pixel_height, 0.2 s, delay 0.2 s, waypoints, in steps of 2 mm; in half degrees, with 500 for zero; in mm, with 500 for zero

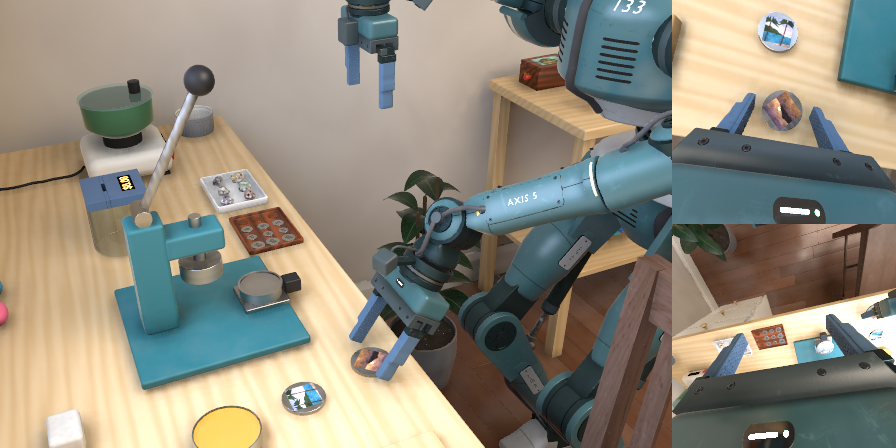R 41 408 1134, 0 100 0, 39 0 -92, 110. L 32 663 798, -52 82 -22, -39 0 92, 77. Camera 1444, -1 50 87, 100 3 0

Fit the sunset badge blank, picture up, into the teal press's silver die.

R368087518 L371354388500500500500
